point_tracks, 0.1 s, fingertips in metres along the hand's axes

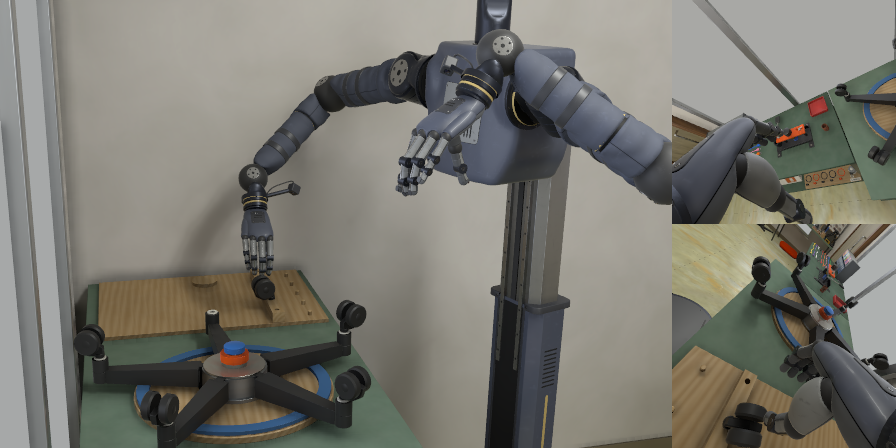R -174 101 2075, -1 96 27, 19 27 -94, 56, tips 15 11 124, 21 82 125, 4 83 125, -13 83 122, -27 86 109. L 152 -66 1321, -2 96 27, 86 -12 50, 96, tips 15 12 123, 21 -106 124, 4 -106 125, -13 -107 122, -28 -104 102. Base. Camera 796, 2 -96 -27
0: (263.0, 217.2, 2.042)
1: (261.9, 259.6, 2.111)
2: (265.3, 269.5, 2.039)
3 thumb: (0.015, 0.011, 0.124)
4 index: (0.021, 0.082, 0.125)
5 middle: (0.004, 0.083, 0.125)
6 ring: (-0.013, 0.083, 0.122)
7 little: (-0.027, 0.086, 0.109)
10: (436.7, 103.4, 1.289)
11: (462.1, 177.0, 1.350)
12: (402.6, 184.4, 1.292)
13 thumb: (0.015, 0.012, 0.123)
14 index: (0.021, -0.106, 0.124)
15 middle: (0.004, -0.106, 0.125)
16 ring: (-0.013, -0.107, 0.122)
17 little: (-0.028, -0.104, 0.102)
base: (0.000, 0.000, 0.000)

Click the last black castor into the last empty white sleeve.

0: (263.5, 215.2, 2.080)
1: (261.4, 257.0, 2.148)
2: (266.4, 266.5, 2.077)
10: (436.8, 103.5, 1.289)
11: (462.2, 177.1, 1.350)
12: (402.6, 184.6, 1.292)
